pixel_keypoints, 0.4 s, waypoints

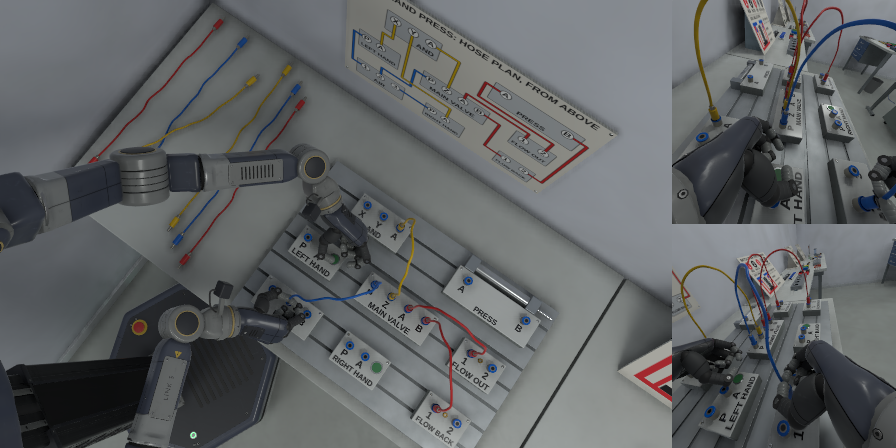R -85 150 1161, 46 -42 78, 78 61 -13, 0, tips 19 37 105, 20 50 105, 7 44 68, -10 41 61, -21 40 55. L 7 86 1194, -24 79 56, -97 -25 -6, 13, tips 17 -27 106, 17 -67 108, 6 -43 74, -10 -41 66, -21 -39 59. Base. Camera 1237, 0 -20 -98

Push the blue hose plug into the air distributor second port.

R421661494450606495458615495t499504500i500498501m500500499r500501499l500501499 L518492500494558500512564500i500500500m500500500r500500500l500500500 B500500500
